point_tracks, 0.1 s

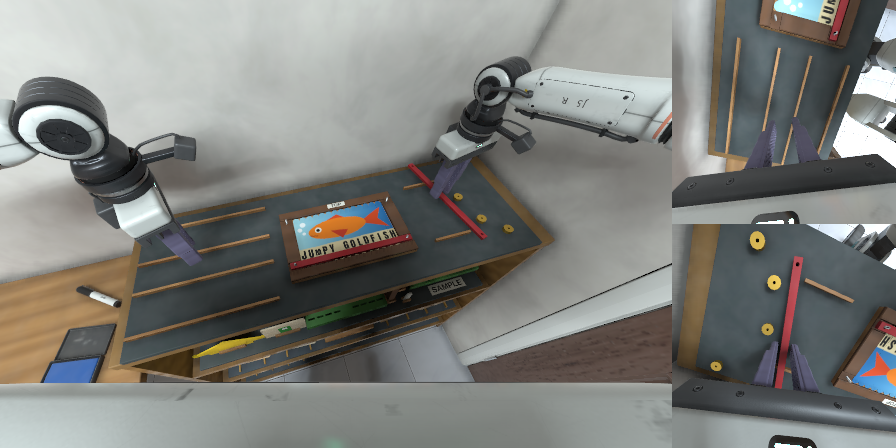R 257 -84 617, -3 55 84, -87 40 -29, 23. L -267 47 459, 0 58 81, 61 65 -46, 30. Base. Head 0 54. Camera 487, 0 -58 -81
0: (461.7, 150.1, 0.517)
1: (446.3, 185.7, 0.623)
2: (433.1, 192.0, 0.611)
10: (148.8, 207.5, 0.361)
11: (193.1, 258.8, 0.447)
12: (183.8, 239.8, 0.470)
base: (0.000, 0.000, 0.000)
head: (-0.001, 0.948)

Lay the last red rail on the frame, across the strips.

0: (461.5, 150.5, 0.518)
1: (442.7, 187.6, 0.621)
2: (436.6, 190.6, 0.615)
10: (148.6, 207.5, 0.361)
11: (192.9, 258.8, 0.447)
12: (183.7, 239.8, 0.470)
head: (-0.003, 0.946)
